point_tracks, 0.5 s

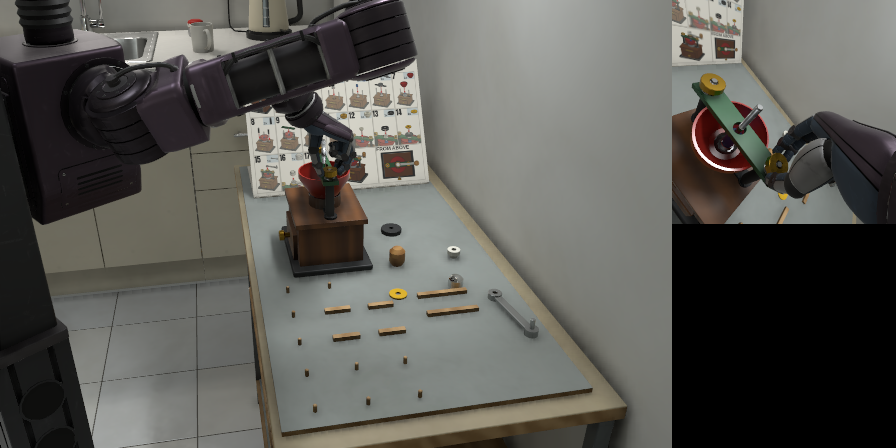R -9 -97 1153, 0 89 46, 90 -20 38, 19, tips 13 21 105, 20 52 106, 5 53 105, -8 34 48, -18 34 43. Base. Camera 656, 0 -89 -46
0: (329.6, 101.1, 1.098)
1: (319.7, 169.7, 1.146)
2: (340.0, 166.0, 1.160)
3: (0.013, 0.021, 0.105)
4: (0.020, 0.052, 0.106)
5: (0.005, 0.053, 0.105)
6: (-0.008, 0.034, 0.048)
7: (-0.018, 0.034, 0.043)
base: (0.000, 0.000, 0.000)

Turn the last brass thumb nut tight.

0: (329.3, 101.1, 1.098)
1: (321.2, 171.8, 1.137)
2: (337.3, 163.8, 1.170)
3: (0.013, 0.017, 0.105)
4: (0.020, 0.057, 0.106)
5: (0.005, 0.057, 0.105)
